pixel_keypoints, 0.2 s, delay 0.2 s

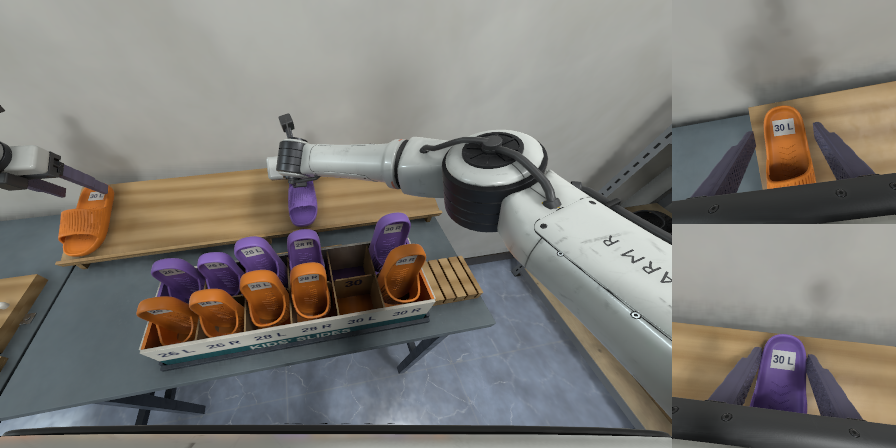R -101 -143 692, -11 -11 99, 99 -10 10, 65. L -620 -83 598, -8 20 98, 99 -10 10, 84. Base. Head 0 50. Camera 552, 0 -64 -77

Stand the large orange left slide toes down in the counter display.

R461409479449420485476417483 L189417500 B500500500 E500500
